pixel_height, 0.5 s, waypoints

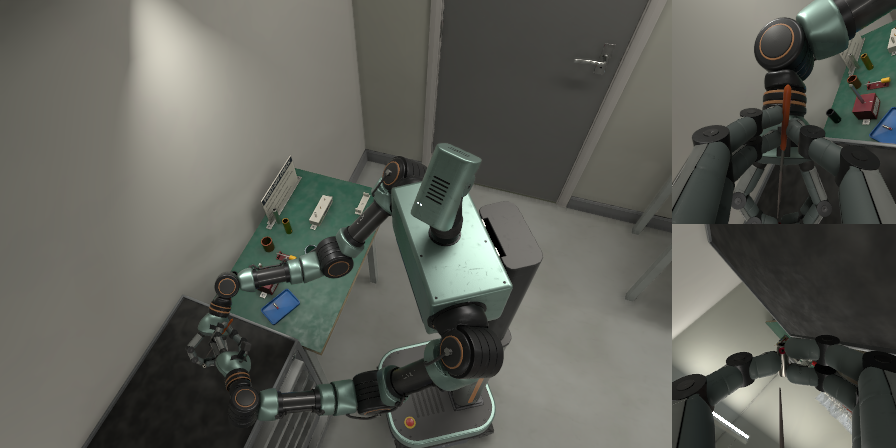R -521 1220 408, -34 48 -81, 70 71 12, 2, tips 0 -11 130, 12 9 131, -12 9 131. L -430 1118 466, -38 21 90, 69 71 12, 0, tips 0 10 145, 12 -8 146, -12 -8 146. Base. Camera 1533, -10 81 57, 99 12 0

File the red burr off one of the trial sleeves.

R202364314500500500498t500507495i500495497m500495497 L225326413500500500501t500485493i500513494m500511495 B500500500
